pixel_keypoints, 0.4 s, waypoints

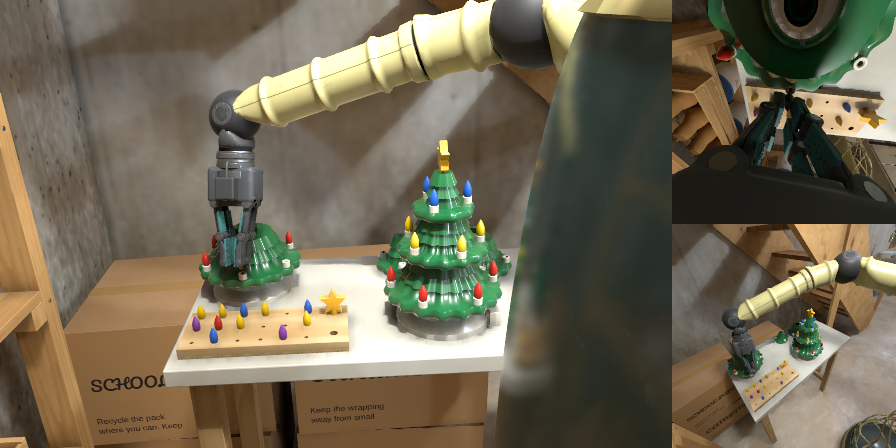R -169 52 970, -1 100 7, 98 3 -22, 11. Base. Camera 504, -6 -93 -36

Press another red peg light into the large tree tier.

R401447504395553503406553505 B500500500
